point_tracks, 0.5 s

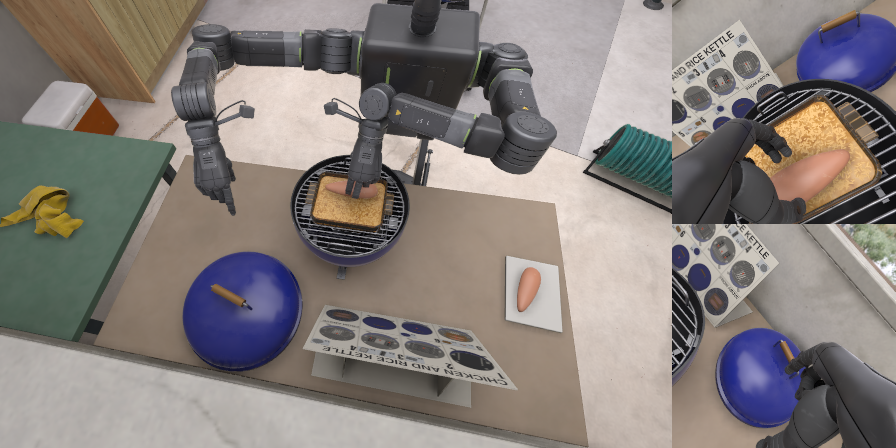R -255 -74 800, 3 45 89, 15 88 -45, 57, tips 15 -2 124, 15 96 126, 7 44 74, -10 40 66, -22 39 59. L 49 -116 868, -6 28 96, 16 -94 29, 49, tips 15 -14 124, 24 -78 126, 7 -79 125, -10 -40 61, -21 -39 55. Base. Camera 973, -3 -45 -89
0: (213.2, 162.5, 0.693)
1: (231.0, 179.9, 0.817)
2: (231.2, 206.3, 0.782)
3: (0.015, -0.002, 0.124)
4: (0.015, 0.096, 0.126)
5: (0.007, 0.044, 0.074)
6: (-0.010, 0.040, 0.066)
7: (-0.022, 0.039, 0.059)
10: (359.3, 158.1, 0.753)
11: (355.1, 167.7, 0.878)
12: (351.3, 191.4, 0.858)
13: (0.015, -0.014, 0.124)
14: (0.024, -0.078, 0.126)
15: (0.007, -0.079, 0.125)
16: (-0.010, -0.040, 0.061)
17: (-0.021, -0.039, 0.055)
base: (0.000, 0.000, 0.000)

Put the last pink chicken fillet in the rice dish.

0: (213.3, 162.4, 0.693)
1: (231.0, 179.8, 0.817)
2: (231.2, 206.2, 0.782)
3: (0.015, -0.002, 0.125)
4: (0.015, 0.095, 0.126)
5: (0.007, 0.044, 0.073)
7: (-0.021, 0.039, 0.059)
10: (359.7, 150.9, 0.730)
11: (355.5, 161.9, 0.855)
12: (351.6, 186.0, 0.835)
13: (0.015, -0.015, 0.124)
15: (0.006, -0.080, 0.125)
16: (-0.010, -0.040, 0.066)
17: (-0.021, -0.039, 0.059)
